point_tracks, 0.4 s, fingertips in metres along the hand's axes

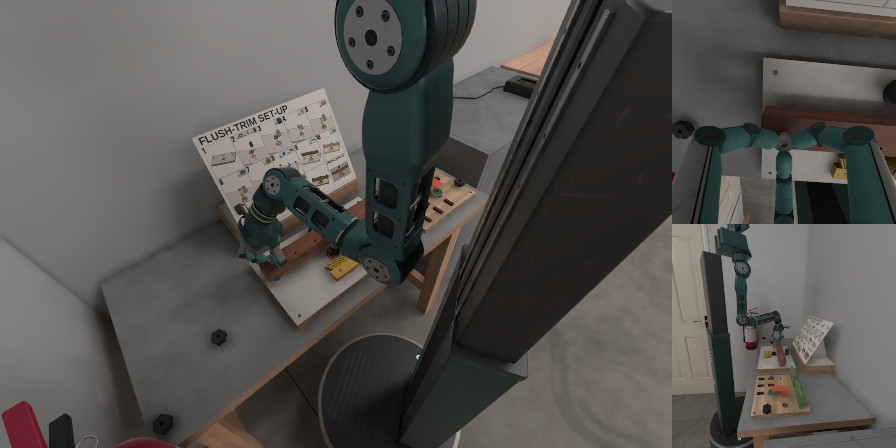R -168 91 790, 4 69 72, 97 -20 14, 18, tips 0 -17 135, 15 9 135, -15 9 136. Base. Camera 709, -5 -69 -72
0: (259.6, 226.4, 0.703)
1: (262.5, 259.9, 0.787)
2: (277.2, 256.7, 0.792)
3 thumb: (0.000, -0.017, 0.135)
4 index: (0.015, 0.009, 0.135)
5 middle: (-0.015, 0.009, 0.136)
base: (0.000, 0.000, 0.000)

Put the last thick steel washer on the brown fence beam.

0: (260.1, 227.9, 0.707)
1: (265.8, 260.4, 0.792)
2: (274.6, 258.4, 0.795)
3 thumb: (0.000, -0.014, 0.134)
4 index: (0.014, 0.006, 0.134)
5 middle: (-0.015, 0.007, 0.135)
